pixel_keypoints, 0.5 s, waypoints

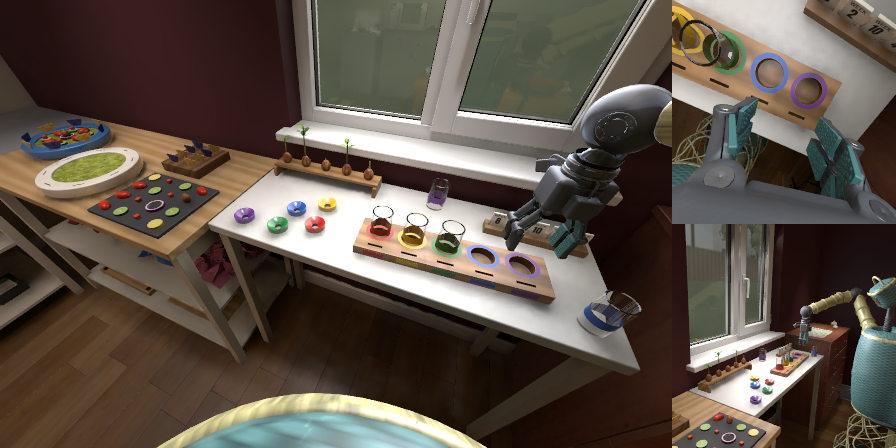R 386 33 500, -1 74 67, 97 16 -16, 75. Base. Camera 1298, 0 -75 -67

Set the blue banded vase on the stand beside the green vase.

R854530367762594390825609385 B500500500
